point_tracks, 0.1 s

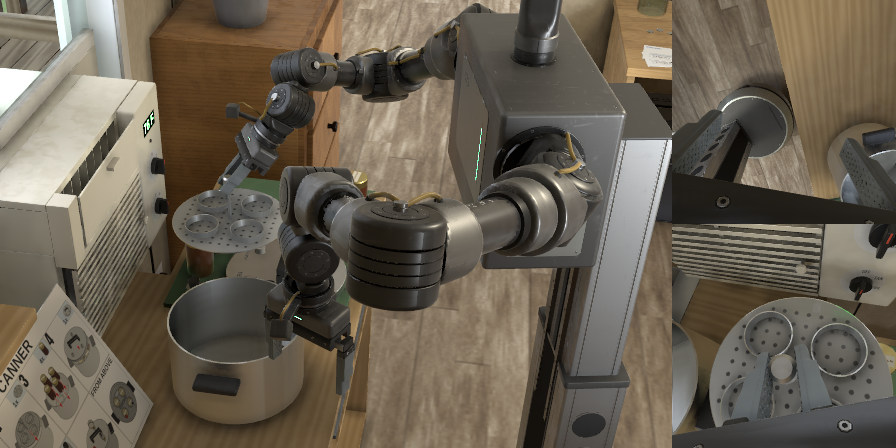R -220 -80 2003, -63 72 29, -27 -55 79, 21. L -39 202 1413, -2 83 56, -80 -35 48, 110. Base. Camera 1334, 2 -83 -56
0: (262.0, 138.5, 1.969)
1: (227.3, 188.5, 1.987)
2: (223.4, 177.7, 2.019)
10: (307.2, 299.2, 1.345)
11: (271.7, 347.0, 1.444)
12: (344.5, 385.1, 1.381)
base: (0.000, 0.000, 0.000)

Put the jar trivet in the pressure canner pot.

0: (260.3, 152.5, 1.920)
1: (223.7, 200.8, 1.945)
2: (221.8, 195.4, 1.961)
10: (307.3, 299.3, 1.345)
11: (271.7, 347.0, 1.444)
12: (344.5, 385.2, 1.381)
